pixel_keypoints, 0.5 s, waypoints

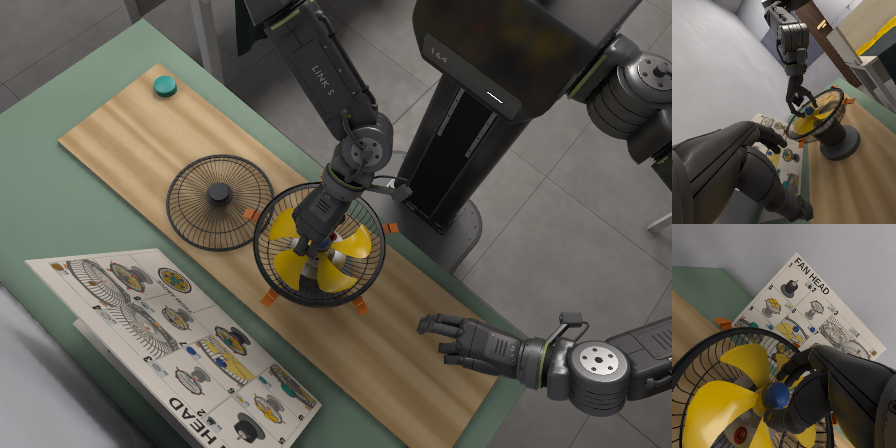R -25 26 828, -9 37 93, -65 69 -34, 36, tips 13 14 104, 20 63 105, 5 63 105, -9 34 52, -18 33 47. L 161 166 748, -46 21 86, 82 49 31, 70, tips 13 2 105, 20 -80 105, 5 -80 106, -8 -34 55, -18 -33 50. Base. Camera 947, 10 -38 -92

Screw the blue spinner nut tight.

R489477501477496500490546500t500500500m500500500r500500503l500500501 L669665500630687499587650501t500500500i500500500m500500500r500500500l500500499 B500500500
